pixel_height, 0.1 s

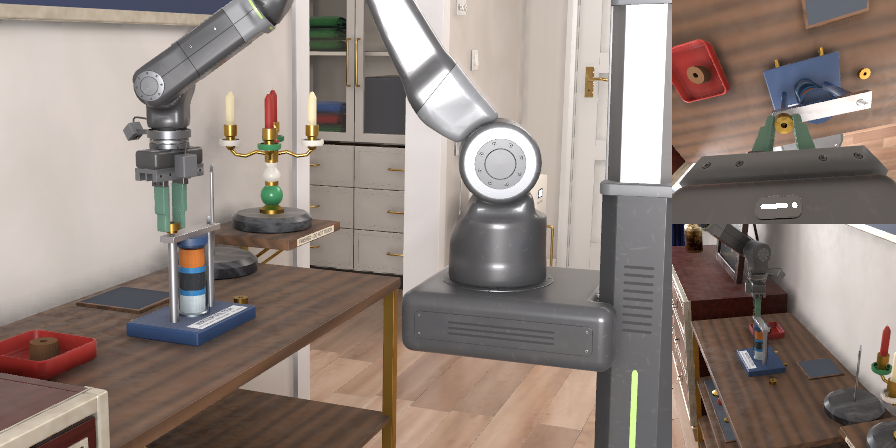R -266 286 1589, 0 100 0, 55 0 84, 25. Base. Camera 476, 0 18 98, 100 0 0

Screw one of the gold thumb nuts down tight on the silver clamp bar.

R171222190500555500475 B500500500
